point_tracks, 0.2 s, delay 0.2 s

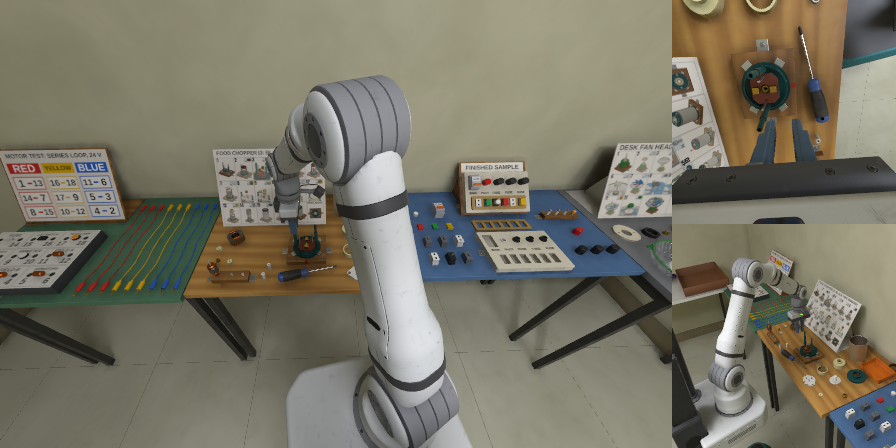R -131 11 760, 0 71 71, 5 71 -71, 19. Base. Camera 710, 0 -71 -71
0: (288.2, 196.6, 0.675)
1: (293.8, 222.0, 0.774)
2: (292.9, 231.0, 0.746)
base: (0.000, 0.000, 0.000)

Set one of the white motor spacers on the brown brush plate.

0: (273.4, 220.0, 0.693)
1: (281.0, 241.0, 0.794)
2: (279.2, 252.4, 0.761)
